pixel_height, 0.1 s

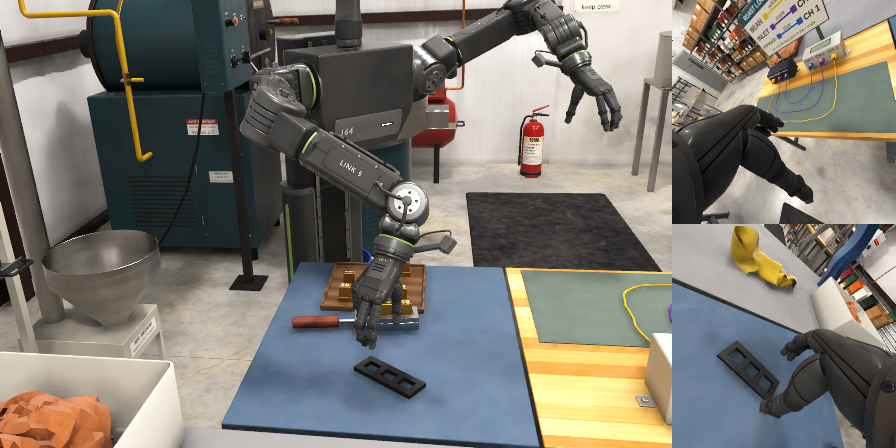R 52 522 862, 0 100 2, -62 1 -78, 66, tips 12 0 104, 20 78 105, 6 78 105, -8 34 55, -18 33 49. L 525 309 1317, 0 100 0, -54 0 84, 81, tips 13 10 103, 18 -89 104, 3 -89 105, -11 -90 102, -24 -88 86. Base. Camera 598, -2 37 93, 100 4 0

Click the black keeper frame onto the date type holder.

R387350052498513501501t500500500i500500500m500500500r500500499l500500500 B500500500
